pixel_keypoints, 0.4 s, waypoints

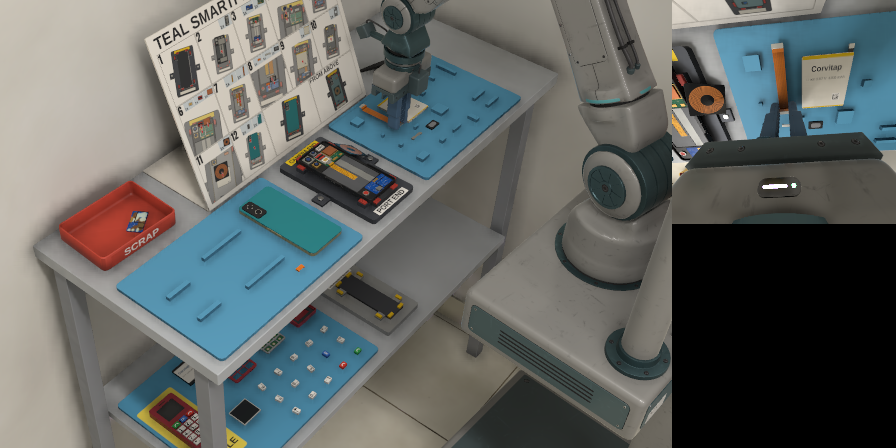R 109 -186 1806, -3 73 69, 62 -52 58, 13. Base. Camera 1134, 4 -72 -69

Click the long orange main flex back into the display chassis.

R562259479552349481562339480 B500500500
